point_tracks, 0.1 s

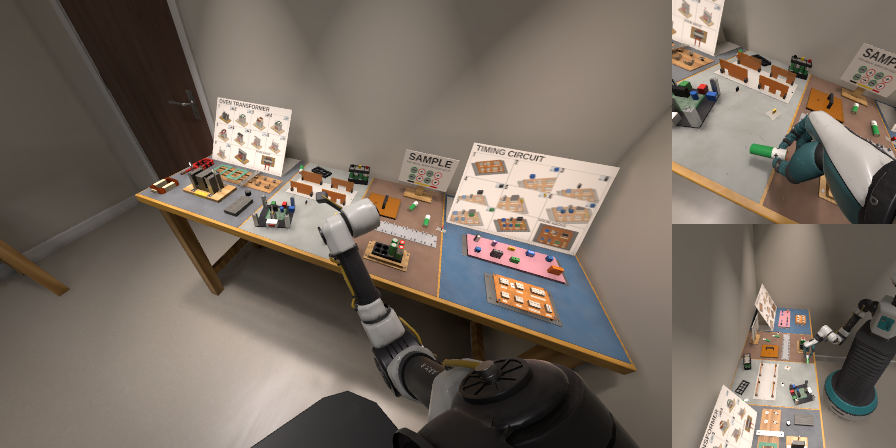R 5 21 713, -38 57 73, 34 -65 68, 5, tips 15 33 124, 15 61 125, 6 45 64, -10 42 57, -22 41 51. Base. Head -30 38. Camera 566, 4 -74 -67
0: (353.1, 206.0, 0.625)
1: (335.2, 232.1, 0.704)
2: (337.8, 226.9, 0.722)
3: (0.015, 0.033, 0.124)
4: (0.015, 0.061, 0.125)
5: (0.006, 0.045, 0.064)
6: (-0.010, 0.042, 0.057)
7: (-0.022, 0.041, 0.051)
base: (0.000, 0.000, 0.000)
head: (-0.523, 0.664)

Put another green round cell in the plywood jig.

0: (353.2, 200.5, 0.617)
1: (341.3, 230.0, 0.698)
2: (343.2, 225.7, 0.711)
3: (0.017, 0.045, 0.120)
4: (0.017, 0.049, 0.121)
5: (0.006, 0.045, 0.063)
6: (-0.010, 0.043, 0.056)
7: (-0.021, 0.041, 0.052)
head: (-0.522, 0.664)
